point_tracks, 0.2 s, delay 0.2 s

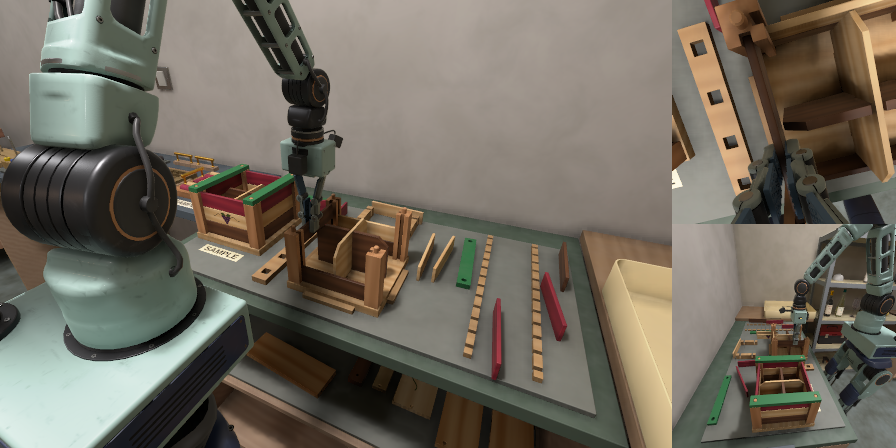R -57 -4 755, -1 87 49, 89 22 -39, 6. Base. Camera 496, -1 -88 -48
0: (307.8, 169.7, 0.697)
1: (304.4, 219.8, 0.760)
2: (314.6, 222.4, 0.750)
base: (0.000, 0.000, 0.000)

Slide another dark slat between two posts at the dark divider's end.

0: (308.9, 196.6, 0.724)
1: (306.0, 242.8, 0.788)
2: (315.1, 245.4, 0.778)
